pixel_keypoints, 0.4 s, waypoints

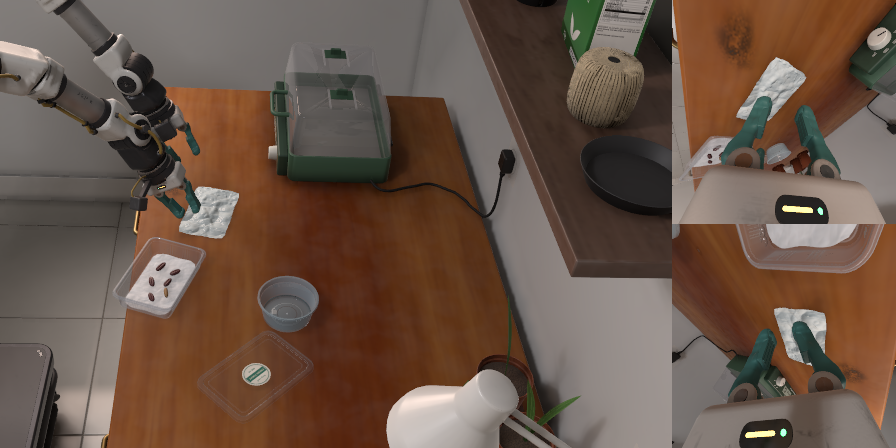R -284 -31 1631, 42 68 60, -90 27 33, 19. L -303 -143 1719, 40 71 58, 89 -46 -4, 27. Camera 1141, 9 -75 -65

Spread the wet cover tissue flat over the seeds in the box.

R316414526361474521346483523 L329331520370396510353406516
